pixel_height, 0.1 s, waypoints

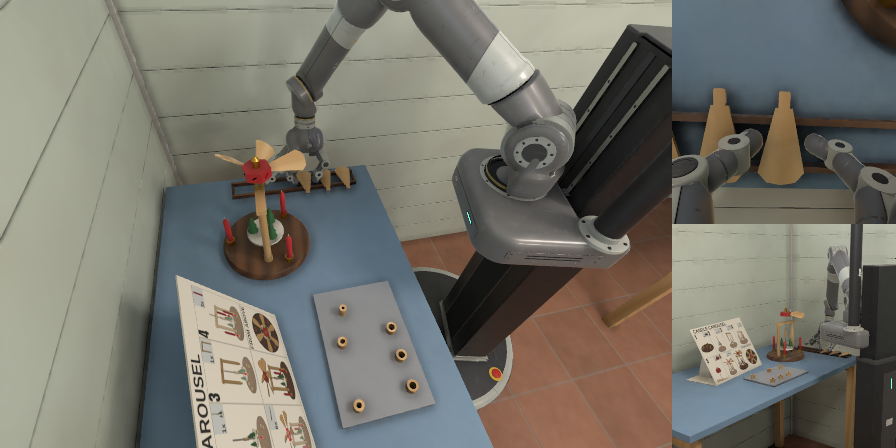R -53 739 826, 1 98 -18, -97 -3 -24, 42, tips 0 -34 176, 30 124 157, 0 32 178, -30 122 159. Base. Camera 774, 5 76 65, 100 -6 0

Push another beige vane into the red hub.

R304178026500500500498t500503499i500499501m500498500r500504496 B500500500
